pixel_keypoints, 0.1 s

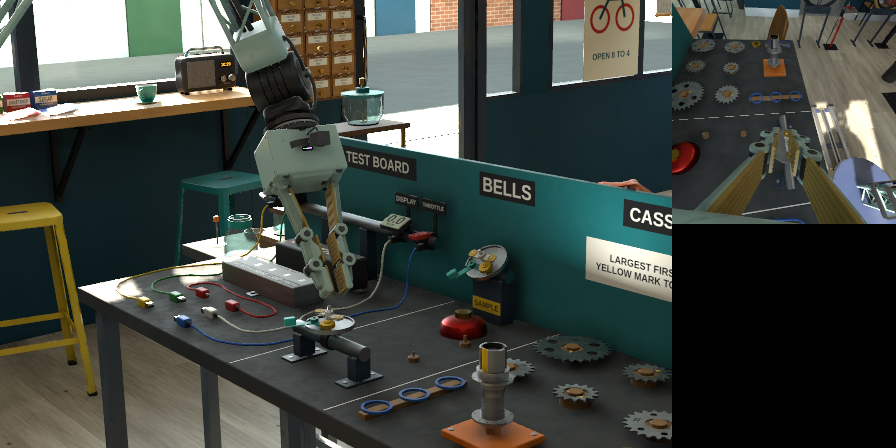R -4 83 1694, 26 91 -31, -91 13 -39, 19. Camera 616, -3 -97 -23

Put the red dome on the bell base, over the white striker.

R504447508533555512501560514
